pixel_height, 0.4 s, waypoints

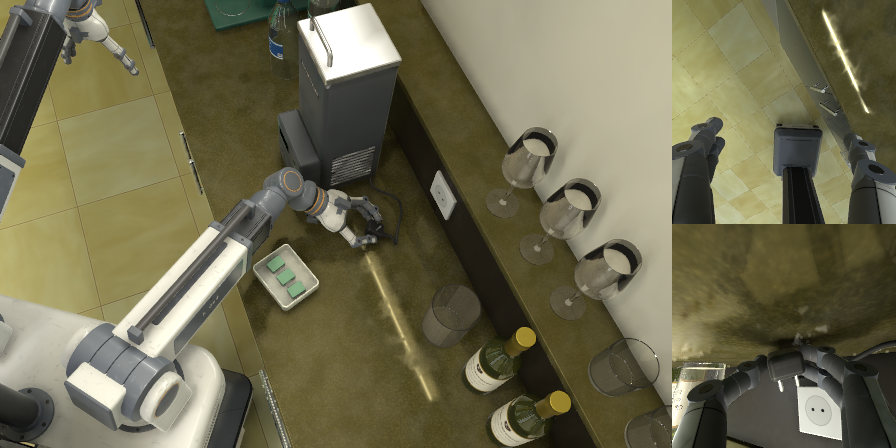R 139 1227 600, 80 60 -9, 10 2 99, 32, tips 0 -24 145, 12 24 146, -12 25 146. L -467 1063 913, 0 100 0, 97 0 -24, 126, tips 0 75 145, 12 -74 147, -12 -74 147. Camera 1253, 4 89 44, 100 -5 0

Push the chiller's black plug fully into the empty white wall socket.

R371226035492495500485t500516495i500488496m500488496
